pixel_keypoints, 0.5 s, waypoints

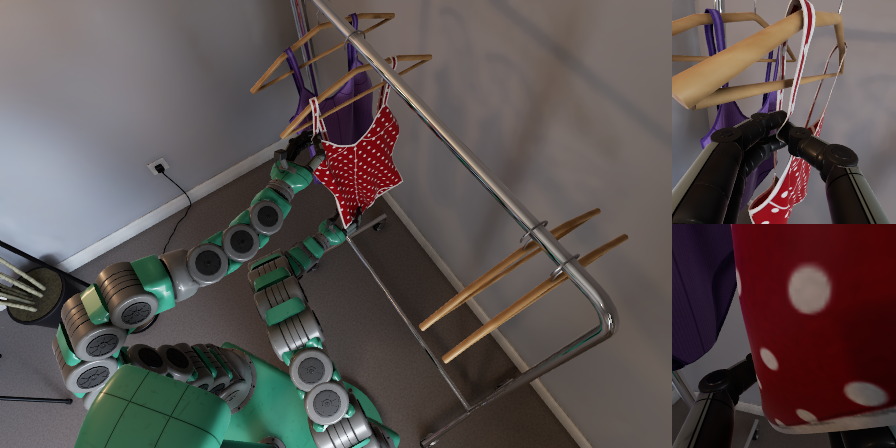R 66 -41 1542, 71 -60 37, 71 58 -40, 0, tips 0 -12 147, 12 5 149, -12 5 149. L -47 -194 1076, 45 -78 42, 88 31 -37, 0, tips 0 2 145, 12 -4 147, -12 -2 146. Camera 2202, -11 -44 -89

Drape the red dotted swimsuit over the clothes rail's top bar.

R483528476509495483512501483t500529483i500475486m500476486 L411463485445414500439411501t500475483i500521488m500519490
